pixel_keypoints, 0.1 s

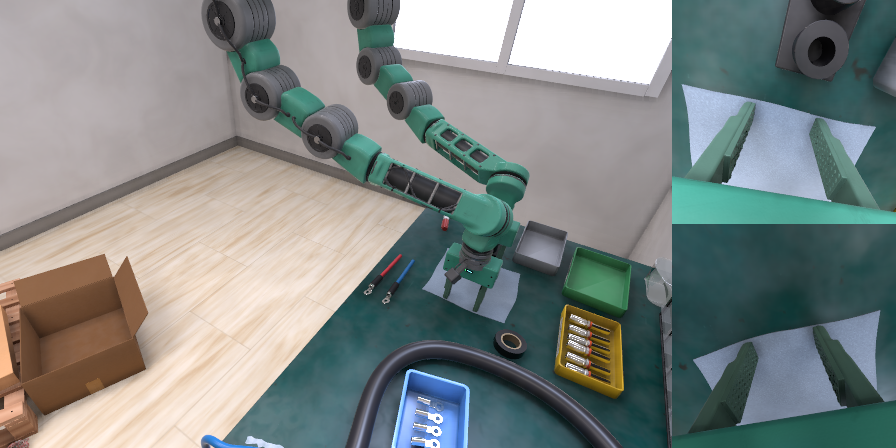R 298 183 913, -3 82 57, -83 -34 44, 61. L 394 102 1034, -3 82 57, 84 33 -44, 60. Base. Camera 1439, 3 -82 -57

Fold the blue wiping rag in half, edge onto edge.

R634560505637626507608607502 L654504505656564507630551503 B500500500
